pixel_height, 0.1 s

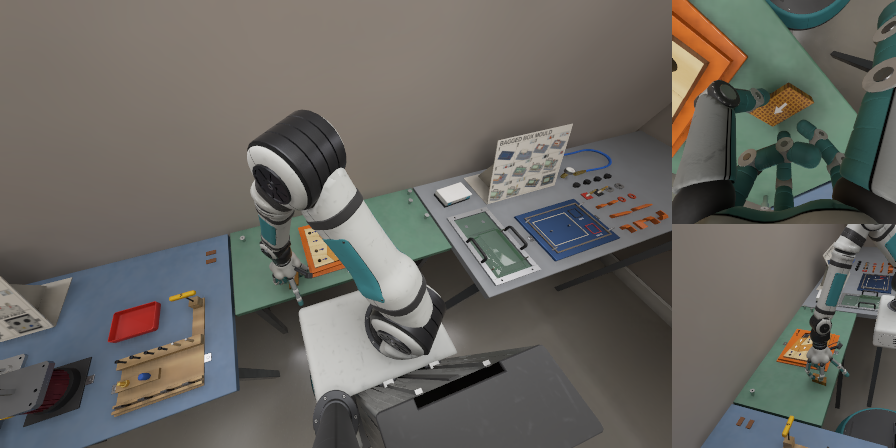R -174 824 314, 0 100 0, -99 0 -15, 42, tips 0 -39 146, 112 -37 129, 15 19 146, -14 20 147, 20 7 93. Base. Camera 867, 0 83 56, 100 0 0

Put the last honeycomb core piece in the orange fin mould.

R290276027500500500501t500500500i499501500m500499499r500500500l500500500
